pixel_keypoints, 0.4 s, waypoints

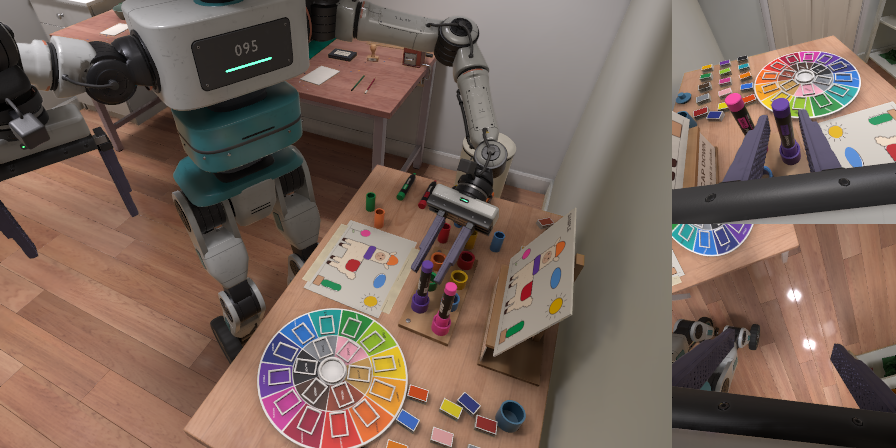R -368 3 615, 2 72 70, -81 42 -41, 128. L 177 91 818, -51 85 -13, -79 -41 45, 38. Base. Camera 759, -2 -72 -70

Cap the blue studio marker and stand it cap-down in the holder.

R205399500 L626447521592519576618536580 B500500500
